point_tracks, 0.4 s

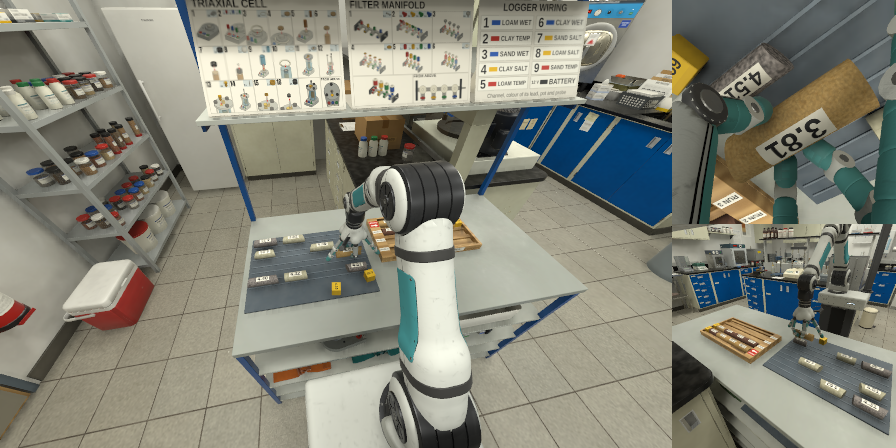R 63 105 915, -1 70 71, -17 -70 69, 32, tips 0 -27 146, 100 -32 140, 12 19 145, -12 19 146, -100 -32 140. Base. Camera 1663, 0 -74 -68
0: (352.3, 228.5, 0.830)
1: (351.7, 253.7, 0.897)
2: (348.9, 243.7, 0.933)
3: (0.000, -0.027, 0.146)
4: (0.100, -0.032, 0.140)
5: (0.012, 0.019, 0.145)
6: (-0.012, 0.019, 0.146)
7: (-0.100, -0.032, 0.140)
base: (0.000, 0.000, 0.000)

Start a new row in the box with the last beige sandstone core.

0: (376.4, 219.9, 0.869)
1: (373.7, 243.3, 0.942)
2: (371.1, 236.6, 0.967)
3: (0.000, -0.003, 0.133)
4: (0.100, -0.033, 0.140)
5: (0.005, 0.001, 0.135)
6: (-0.006, 0.000, 0.136)
